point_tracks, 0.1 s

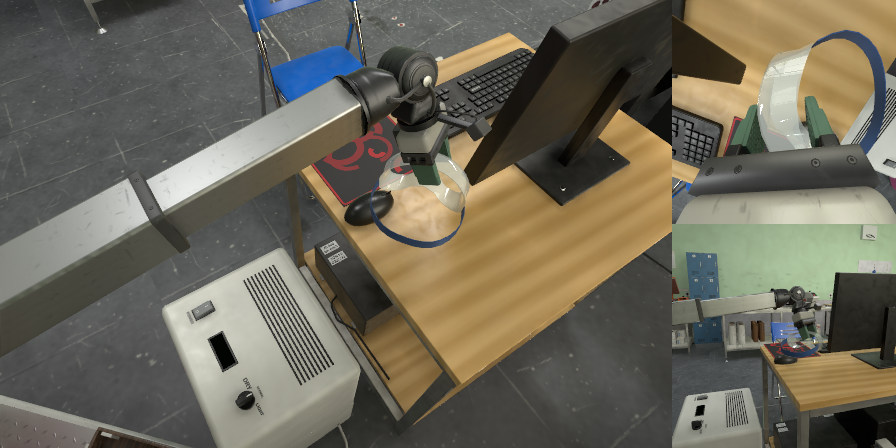R 174 -101 739, 38 66 65, -44 75 -50, 49. Camera 692, 1 -55 -84
0: (416.3, 109.2, 0.660)
1: (439.4, 152.9, 0.756)
2: (426.6, 179.4, 0.721)

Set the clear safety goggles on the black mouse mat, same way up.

0: (394.9, 91.2, 0.685)
1: (417.9, 132.5, 0.786)
2: (411.5, 157.3, 0.751)
